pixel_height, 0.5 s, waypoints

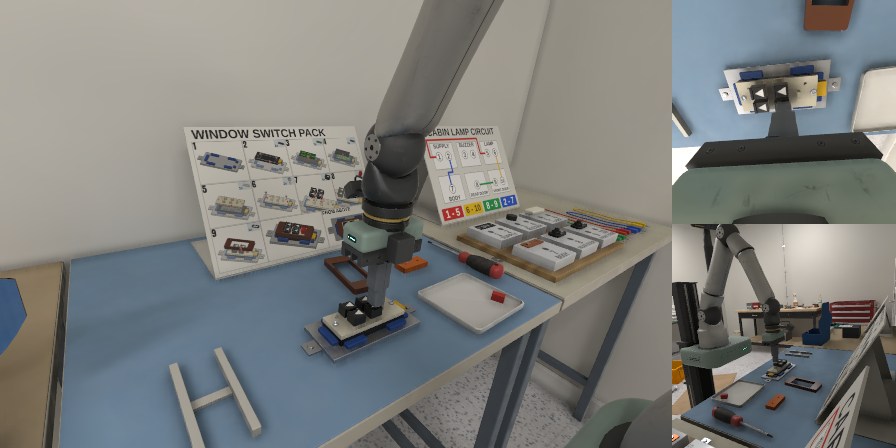R 77 284 443, 0 100 0, 83 0 56, 0. Camera 346, 2 36 93, 100 -6 0

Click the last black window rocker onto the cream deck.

R375300054
